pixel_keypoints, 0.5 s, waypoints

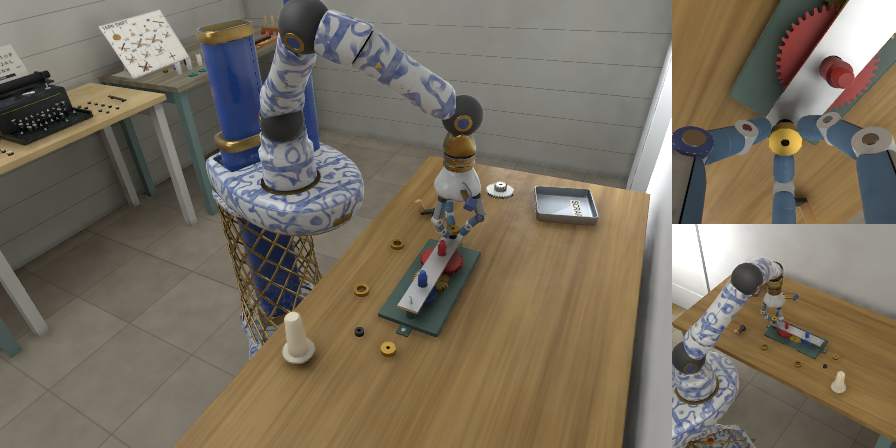R 251 8 997, 8 82 57, -89 -20 41, 25, tips 0 -20 146, 18 10 146, -18 10 146. Base. Camera 1504, -8 -82 -57

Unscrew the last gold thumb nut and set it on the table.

R620425494619509482614489507t500499500i502501500m500501499 B500500500
